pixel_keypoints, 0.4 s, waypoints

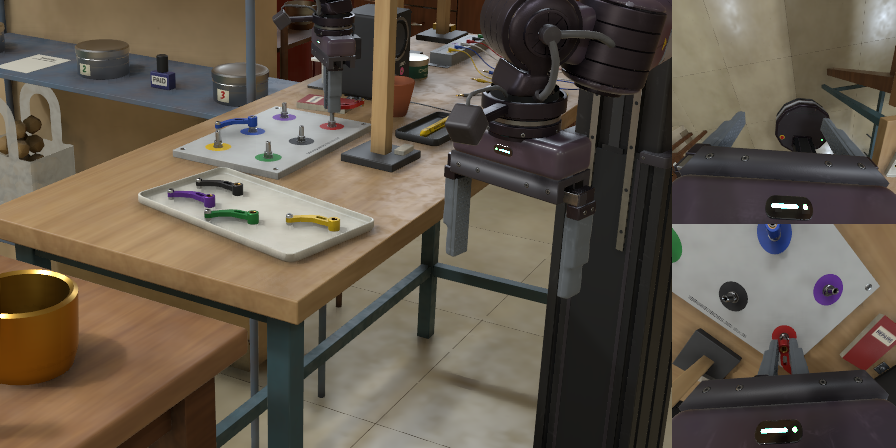R -6 -204 1892, -2 93 37, -27 -36 89, 15. L 153 32 978, -2 93 38, -71 -28 65, 110. Base. Camera 578, 2 -93 -38

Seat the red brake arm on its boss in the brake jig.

R497218501497325504495321497 L683357500615521500735587500 B500500500
